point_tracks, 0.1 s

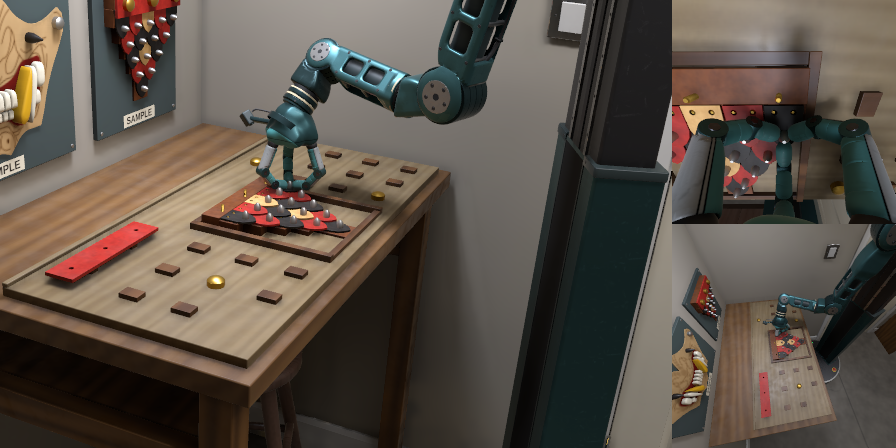R -86 -64 1570, -7 92 39, 79 -19 58, 12, tips 0 -14 135, 12 7 135, -13 7 135. Base. Camera 601, 7 -92 -39
0: (291.3, 125.4, 1.523)
1: (280.8, 189.7, 1.561)
2: (295.3, 186.9, 1.579)
3: (0.000, -0.014, 0.135)
4: (0.012, 0.007, 0.135)
5: (-0.013, 0.007, 0.135)
base: (0.000, 0.000, 0.000)

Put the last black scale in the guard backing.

0: (291.8, 124.1, 1.522)
1: (280.2, 188.8, 1.558)
2: (297.1, 185.4, 1.580)
3: (0.000, -0.017, 0.135)
4: (0.015, 0.009, 0.135)
5: (-0.014, 0.008, 0.135)
